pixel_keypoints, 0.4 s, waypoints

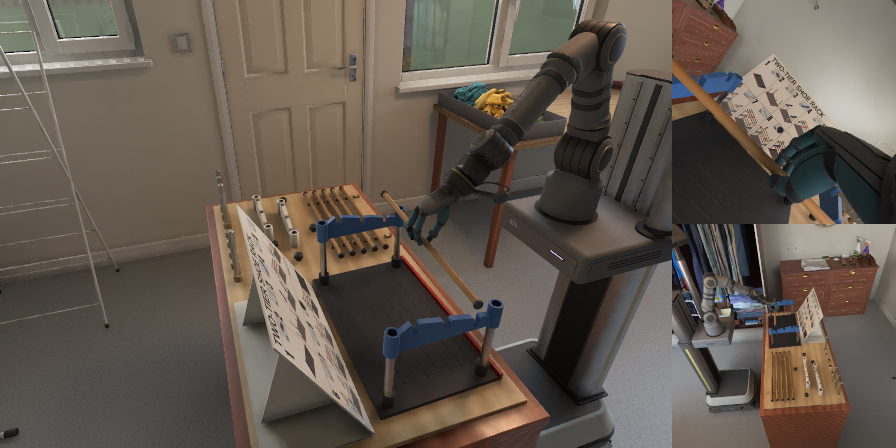R 178 32 867, -15 88 46, -93 3 -36, 7, tips 13 30 103, 18 49 103, 3 49 102. Base. Camera 704, -2 -86 -51

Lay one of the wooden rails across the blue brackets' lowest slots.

R604448501593528499584528502t501510496i500495498m500496498 B500500500
